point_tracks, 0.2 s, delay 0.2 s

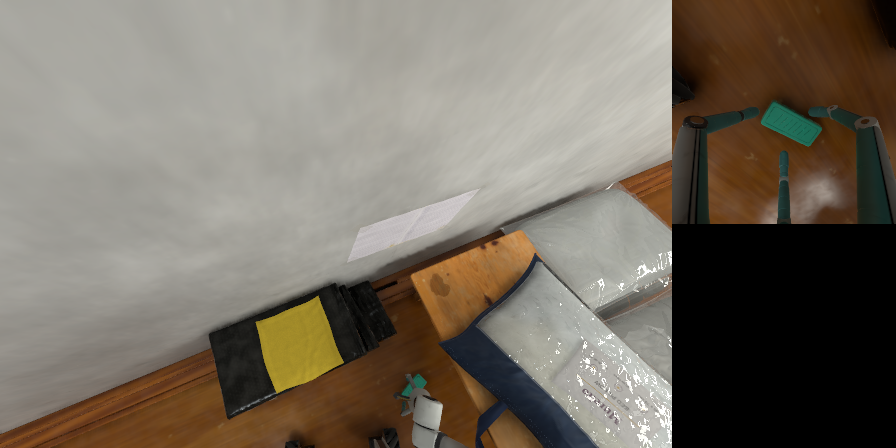R 301 666 1222, 7 33 94, 69 -70 19, 86, tips 0 -50 199, 43 25 200, -43 25 199. Base. Head -6 66. Camera 1448, 0 -41 -91
0: (417.0, 398.4, 1.109)
1: (402.8, 403.0, 1.212)
2: (420.2, 381.5, 1.232)
3: (0.000, -0.050, 0.199)
4: (0.043, 0.025, 0.200)
5: (-0.043, 0.025, 0.199)
base: (0.000, 0.000, 0.000)
head: (-0.101, 1.148)

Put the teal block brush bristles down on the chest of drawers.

0: (413.9, 399.2, 1.138)
1: (399.8, 404.3, 1.239)
2: (416.8, 383.0, 1.261)
3: (0.000, -0.049, 0.199)
